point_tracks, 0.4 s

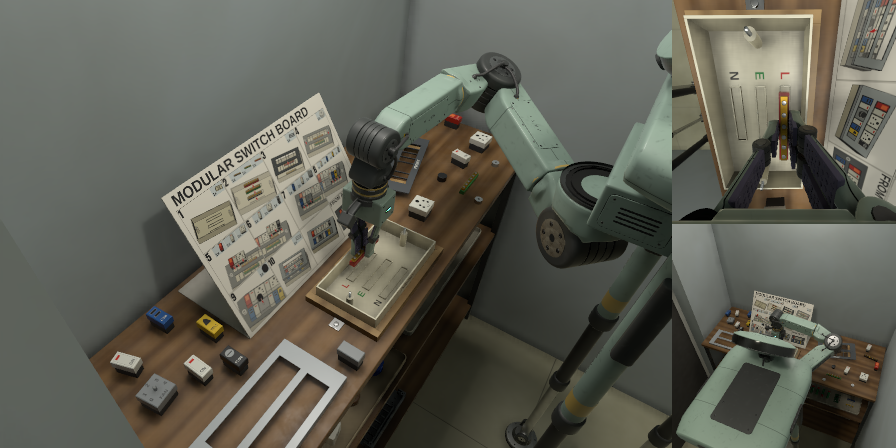R 57 44 972, -2 73 69, -81 -41 41, 11. Base. Camera 1566, 1 -73 -69
0: (367.4, 199.7, 0.889)
1: (370.1, 248.6, 0.965)
2: (357.0, 241.9, 0.978)
base: (0.000, 0.000, 0.000)

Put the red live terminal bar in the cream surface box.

0: (364.8, 206.3, 0.900)
1: (366.2, 252.7, 0.979)
2: (357.6, 248.4, 0.987)
